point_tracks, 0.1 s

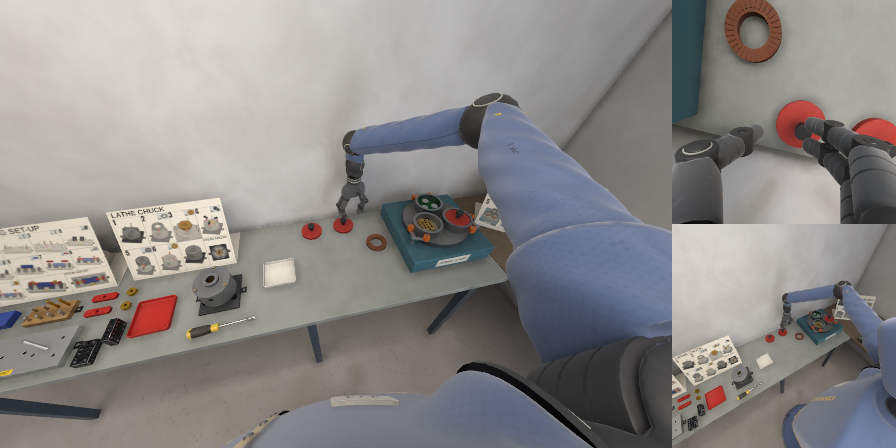R 79 -61 1096, 1 69 72, -91 30 -27, 51, tips 0 -37 177, 15 36 178, -15 36 178. Base. Head -12 46. Camera 857, 0 -69 -72
0: (352.2, 190.9, 1.009)
1: (357.5, 208.5, 1.105)
2: (344.5, 212.5, 1.086)
3: (0.000, -0.037, 0.177)
4: (0.015, 0.036, 0.178)
5: (-0.015, 0.036, 0.178)
base: (0.000, 0.000, 0.000)
head: (-0.211, 0.803)

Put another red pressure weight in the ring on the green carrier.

0: (345.3, 193.0, 1.024)
1: (351.1, 210.0, 1.121)
2: (338.1, 214.1, 1.101)
head: (-0.208, 0.804)
